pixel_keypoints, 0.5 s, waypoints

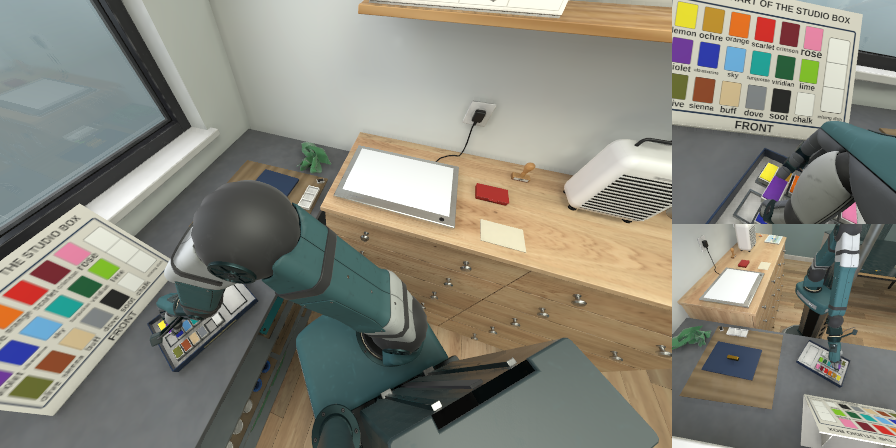R -446 274 606, -34 82 47, -76 -53 38, 15, tips 15 26 124, 16 67 125, 6 44 65. Base. Camera 710, 0 -59 -81

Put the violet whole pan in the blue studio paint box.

R331623503334669506330662496t500505499i500495499m500500500 B500500500
